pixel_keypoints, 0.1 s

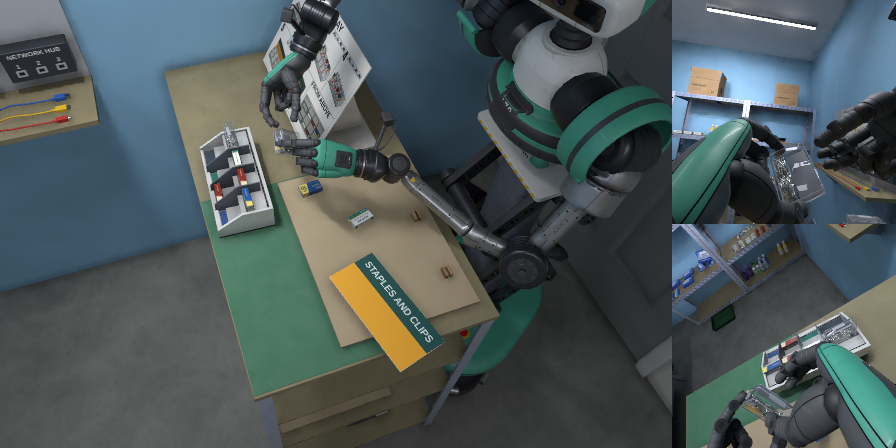R -111 -222 1157, 11 99 -4, -88 12 45, 35, tips 15 22 124, 24 72 126, 6 72 125, -10 40 66, -22 39 59. L -92 -163 1158, -87 -16 47, 48 0 88, 42, tips 15 -8 124, 15 -86 126, 6 -45 63, -10 -42 56, -22 -41 51. Base. Camera 1926, 3 -57 -82

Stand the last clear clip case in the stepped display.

R442260502460338500435347503t500499500i500500500r500500500l500500500 L505392500461385495449382506t501487500i501513499m500500500r500500500l500500500 B500500500
